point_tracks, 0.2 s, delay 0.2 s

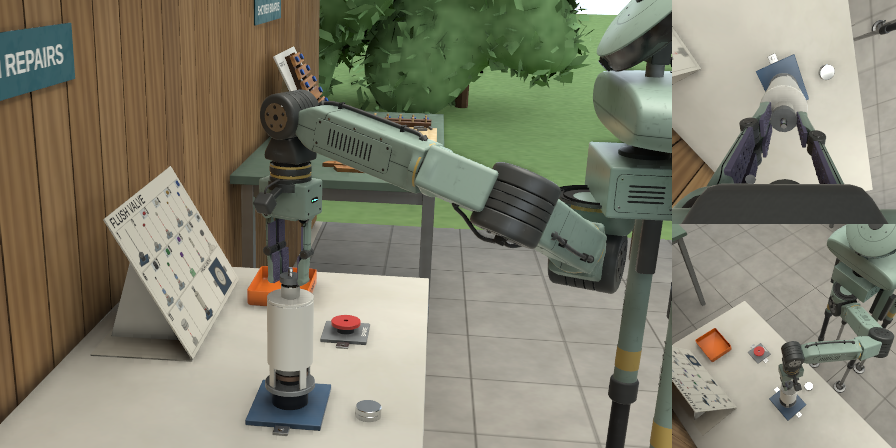R -71 73 1321, -2 96 29, 87 15 -46, 32. Base. Camera 691, 2 -96 -29
0: (289.7, 195.3, 1.286)
1: (275.8, 266.5, 1.333)
2: (303.8, 272.4, 1.309)
base: (0.000, 0.000, 0.000)

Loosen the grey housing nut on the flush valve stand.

0: (289.8, 195.4, 1.286)
1: (277.0, 270.8, 1.315)
2: (302.1, 268.1, 1.328)
